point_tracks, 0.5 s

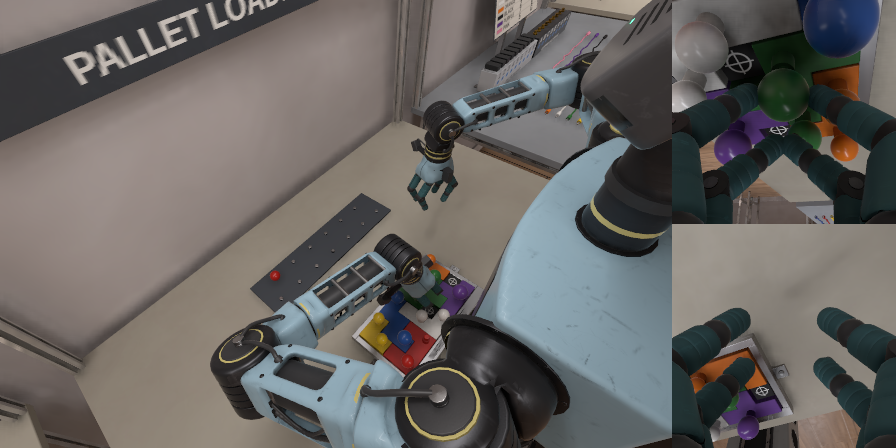R 242 -69 877, 9 64 76, 89 -39 23, 40, tips 19 -28 131, 19 28 131, -19 28 131, -19 -28 131. L 206 149 801, 43 40 81, -52 -62 59, 26, tips 18 21 131, 19 -22 131, -19 -6 130, -19 5 130. Base. Camera 1651, -8 -64 -76
0: (435.5, 159.3, 0.786)
1: (419.4, 200.4, 0.871)
2: (438.6, 191.8, 0.884)
3: (0.019, -0.028, 0.131)
4: (0.019, 0.028, 0.131)
5: (-0.019, 0.028, 0.131)
6: (-0.019, -0.028, 0.131)
10: (409.9, 272.1, 0.704)
11: (416.5, 279.7, 0.815)
12: (429.6, 294.1, 0.787)
13: (0.018, 0.021, 0.131)
14: (0.019, -0.022, 0.131)
15: (-0.019, -0.006, 0.130)
16: (-0.019, 0.005, 0.130)
base: (0.000, 0.000, 0.000)

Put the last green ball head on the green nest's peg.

0: (435.6, 159.3, 0.786)
1: (419.4, 200.4, 0.871)
2: (438.7, 191.8, 0.884)
10: (409.5, 274.0, 0.709)
11: (418.1, 283.5, 0.816)
12: (427.1, 293.3, 0.797)
13: (0.018, 0.011, 0.128)
14: (0.019, -0.006, 0.126)
15: (-0.019, 0.005, 0.124)
16: (-0.019, -0.006, 0.124)
